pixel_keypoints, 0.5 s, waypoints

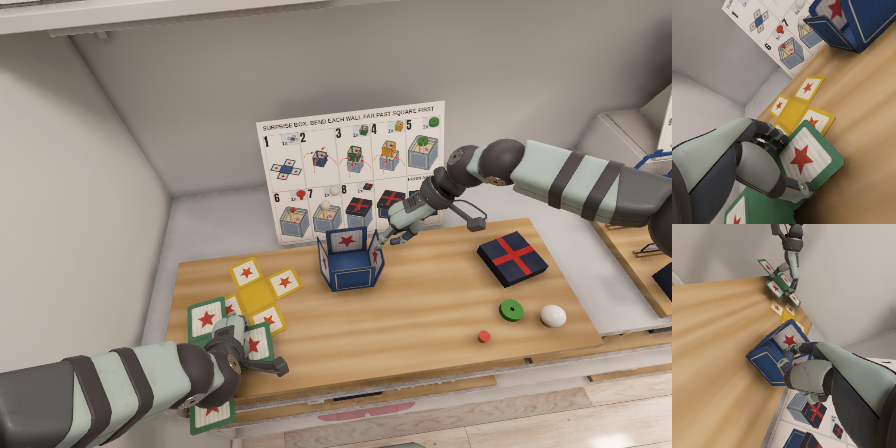R 138 32 704, 6 60 80, -99 13 -2, 0, tips 28 65 80, 24 92 102, 4 34 54, -8 31 50. L -173 229 654, 4 58 81, 30 77 -56, 61, tips 13 -2 105, 18 -74 105, 3 -77 106, -10 -71 102. Base. Camera 715, -5 -61 -79

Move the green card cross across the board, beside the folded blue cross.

R573465501571521501562522501i500500500r500500500 L508611531514672533506625520t501488500i500507500m500503500r500500500 B500500500
